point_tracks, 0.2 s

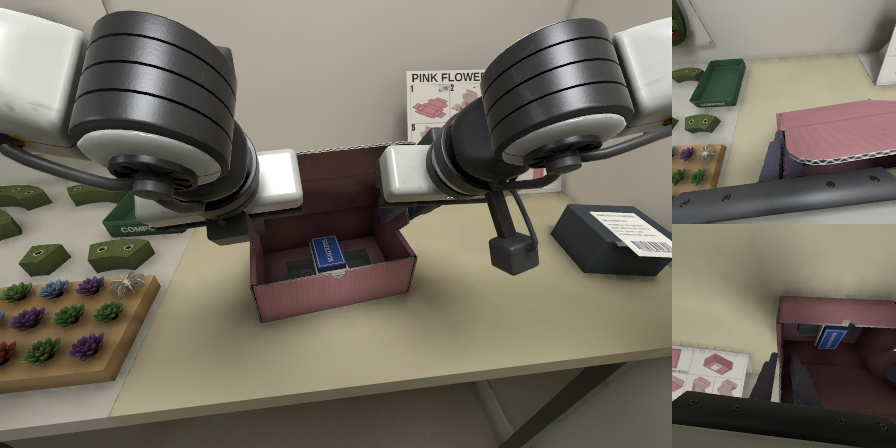R 89 -16 413, -13 21 97, -99 6 -14, 24. L -114 2 386, -12 22 97, 98 -15 16, 4. Base. Head -10 37. Camera 362, 0 -80 -60
0: (433.8, 183.2, 0.297)
1: (409.8, 211.1, 0.416)
2: (381.0, 212.6, 0.410)
10: (231.4, 197.7, 0.270)
11: (260.6, 223.1, 0.388)
12: (243.0, 225.7, 0.384)
base: (0.000, 0.000, 0.000)
head: (-0.174, 0.647)

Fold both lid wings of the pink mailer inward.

0: (432.7, 183.7, 0.298)
1: (409.4, 211.4, 0.417)
2: (380.7, 212.9, 0.411)
10: (232.1, 199.8, 0.273)
11: (262.0, 225.8, 0.391)
12: (244.1, 228.5, 0.387)
head: (-0.172, 0.648)
